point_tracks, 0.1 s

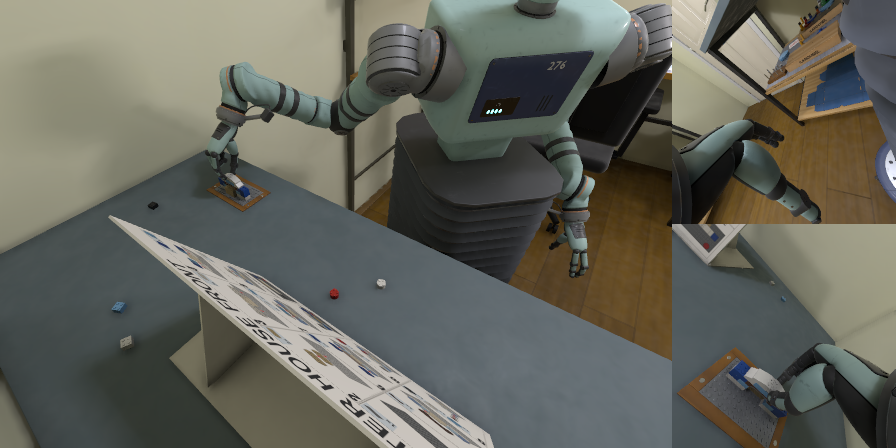R -255 -121 775, 4 73 68, -65 54 -54, 4, tips 13 29 104, 13 53 105, 5 38 53. L 628 100 907, 4 73 69, -12 -68 72, 81, tips 13 10 103, 18 -89 104, 3 -90 105. Base. Camera 1286, -4 -73 -68
0: (212.7, 124.7, 0.693)
1: (231.7, 169.8, 0.782)
2: (223.4, 174.4, 0.769)
3: (0.013, 0.029, 0.104)
4: (0.013, 0.053, 0.105)
5: (0.005, 0.038, 0.053)
10: (582.5, 228.2, 0.824)
11: (550.9, 245.9, 0.943)
12: (573.5, 273.5, 0.870)
13: (0.013, 0.010, 0.103)
14: (0.018, -0.089, 0.104)
15: (0.003, -0.090, 0.105)
base: (0.000, 0.000, 0.000)

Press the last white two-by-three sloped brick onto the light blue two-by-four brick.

0: (212.6, 124.7, 0.694)
1: (232.1, 169.5, 0.783)
2: (222.9, 174.6, 0.768)
3: (0.013, 0.027, 0.104)
4: (0.013, 0.055, 0.105)
5: (0.005, 0.038, 0.052)
